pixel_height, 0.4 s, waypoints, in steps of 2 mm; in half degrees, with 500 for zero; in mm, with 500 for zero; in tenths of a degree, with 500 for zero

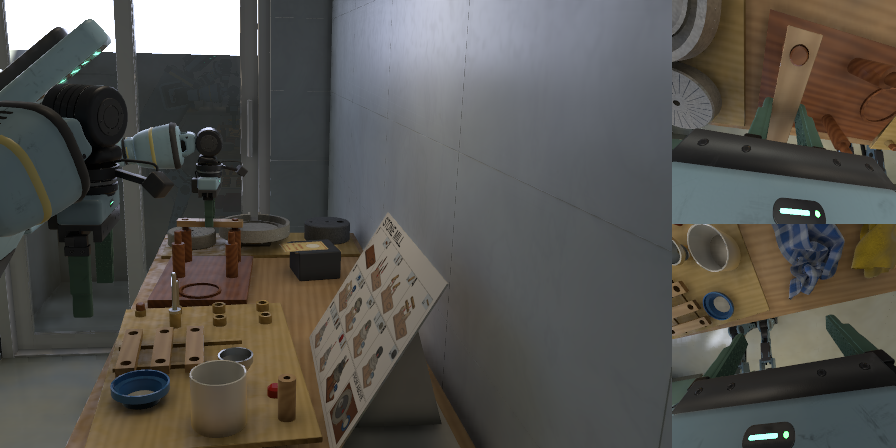R -285 280 761, -1 100 -1, 13 -1 -99, 110. L -321 428 1699, -1 100 -1, 8 -1 -100, 31. Base. Camera 1358, 1 24 97, 100 -3 0

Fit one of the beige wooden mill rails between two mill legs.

R094288539 L209224460500500500469 B500500500
